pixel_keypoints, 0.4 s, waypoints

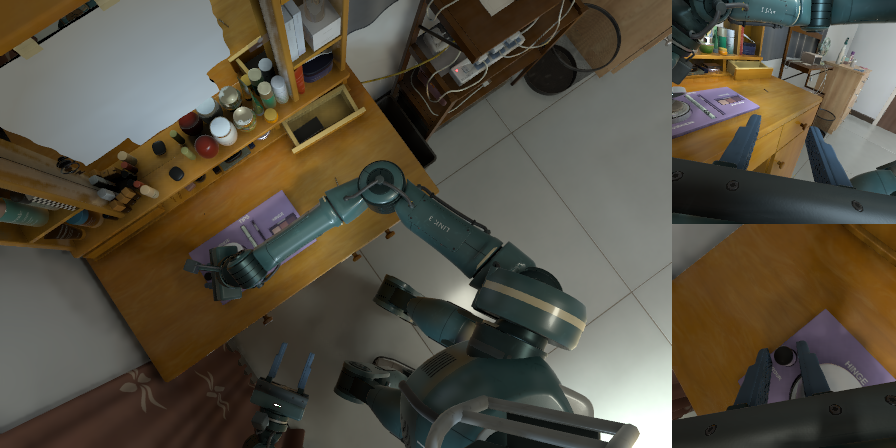R -289 120 1040, -57 16 80, -12 -99 11, 28. L -83 273 963, 35 -92 20, 94 35 -3, 50. Base. Camera 1097, 1 -10 -99

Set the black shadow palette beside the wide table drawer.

R397568447377593451375555452 L439775500
